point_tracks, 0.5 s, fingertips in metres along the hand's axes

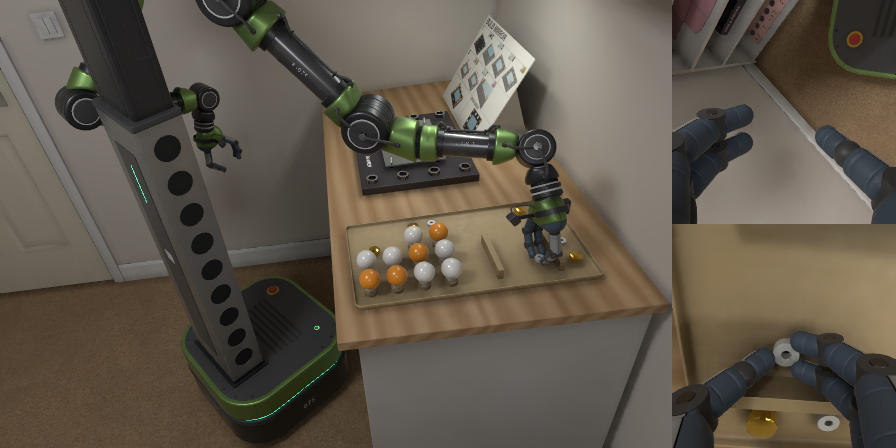R 445 66 1102, 12 79 60, -24 -57 79, 11, tips 0 -15 146, 12 13 147, -12 12 146. L -350 -207 1666, 41 54 74, -65 74 -19, 46, tips 0 32 145, 12 -31 147, -12 -30 147. Base. Camera 1594, -12 -79 -61
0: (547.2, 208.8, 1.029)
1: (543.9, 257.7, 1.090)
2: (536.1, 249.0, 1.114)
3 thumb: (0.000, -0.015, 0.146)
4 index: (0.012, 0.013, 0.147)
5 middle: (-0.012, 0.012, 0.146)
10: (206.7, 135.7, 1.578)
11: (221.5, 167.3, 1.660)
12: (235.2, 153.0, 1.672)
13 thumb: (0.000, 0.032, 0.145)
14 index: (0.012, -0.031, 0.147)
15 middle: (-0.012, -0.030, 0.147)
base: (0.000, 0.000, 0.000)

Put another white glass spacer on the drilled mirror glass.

0: (546.7, 208.5, 1.031)
1: (541.8, 255.7, 1.095)
2: (536.7, 250.1, 1.111)
3 thumb: (0.000, -0.010, 0.144)
4 index: (0.012, 0.011, 0.146)
5 middle: (-0.012, 0.011, 0.146)
10: (206.8, 135.7, 1.578)
11: (221.6, 167.3, 1.660)
12: (235.3, 152.9, 1.672)
13 thumb: (0.000, 0.033, 0.146)
15 middle: (-0.012, -0.031, 0.146)
